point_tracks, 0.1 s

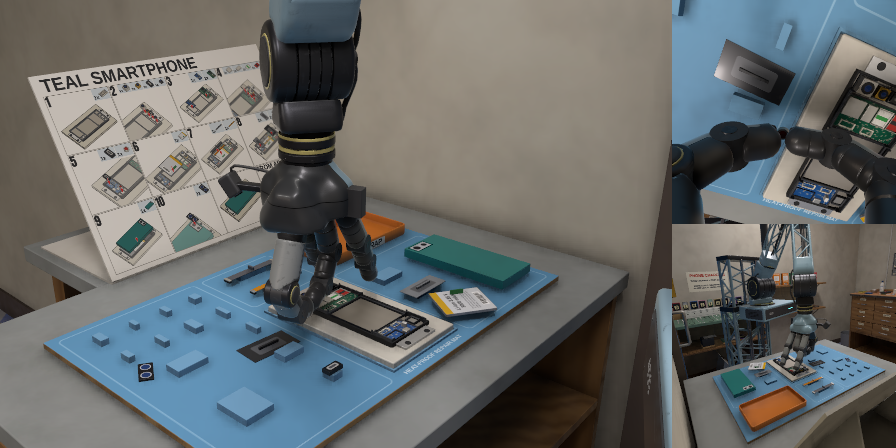R -32 95 836, -1 93 36, 39 -33 86, 2, tips 0 -15 158, 30 111 168, 0 11 160, -30 114 166. Camera 1308, 0 -93 -37
0: (306.3, 207.5, 0.793)
1: (302.8, 311.7, 0.827)
2: (311.3, 303.2, 0.846)
3: (0.000, -0.015, 0.158)
4: (0.030, 0.111, 0.168)
5: (0.000, 0.011, 0.160)
6: (-0.030, 0.114, 0.166)

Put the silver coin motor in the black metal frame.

0: (358.1, 204.8, 0.804)
1: (354.7, 307.5, 0.838)
2: (359.8, 299.8, 0.856)
3: (0.000, -0.012, 0.157)
4: (0.030, 0.117, 0.163)
5: (0.000, 0.008, 0.158)
